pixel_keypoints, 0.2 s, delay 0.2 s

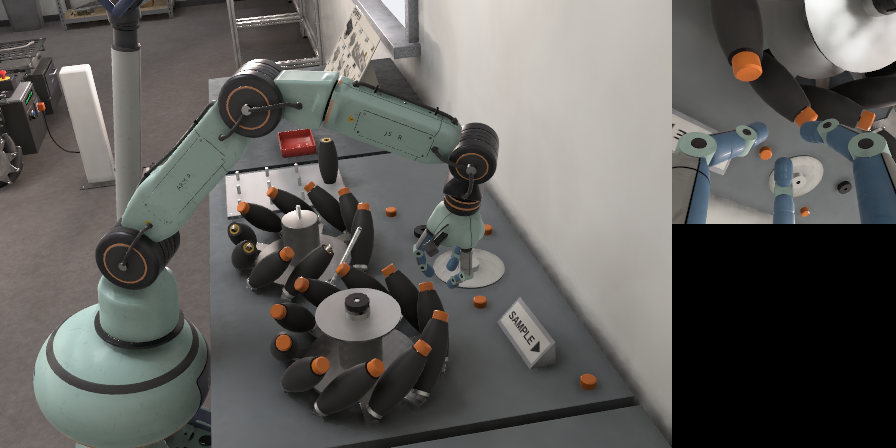R 191 83 1287, -8 76 64, -41 -61 68, 33, tips 0 -25 146, 22 12 146, -21 12 146. Base. Camera 895, -7 -86 -51

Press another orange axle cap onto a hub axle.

R660520476669617468649589476t500500500i499499500m500500500
